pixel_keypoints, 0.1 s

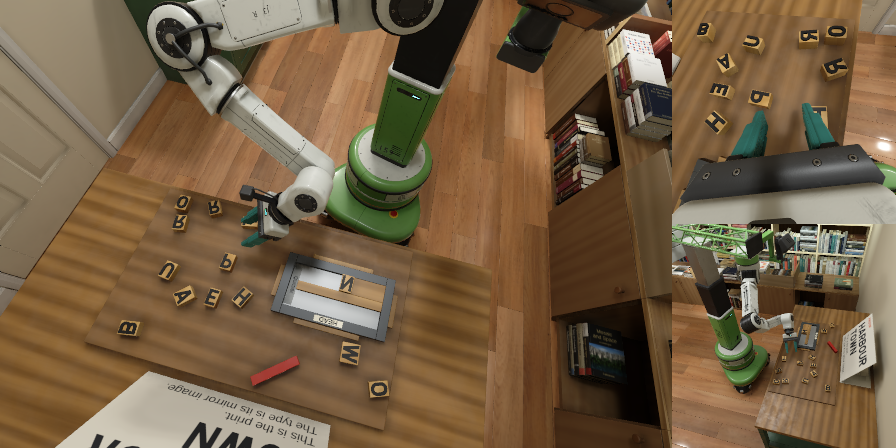R -210 18 748, -72 36 59, -13 -91 40, 50. Base. Camera 794, 6 -41 -91

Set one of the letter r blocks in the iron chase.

R431456528404509522401471520 B500500500
